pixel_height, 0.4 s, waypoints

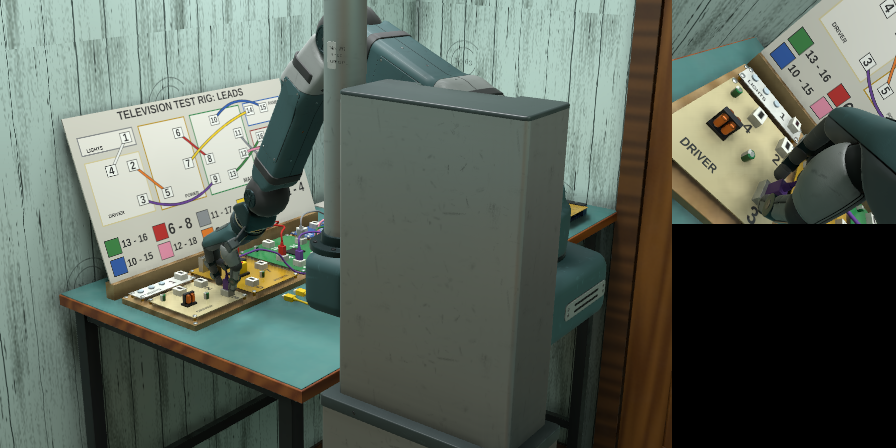R -205 650 1643, 4 98 17, -77 -8 63, 9, tips 15 30 124, 15 64 125, 7 43 73. Base. Camera 698, 0 31 95, 100 0 0

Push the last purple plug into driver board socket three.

R220277058500498500499t500500500i500499500m499501504
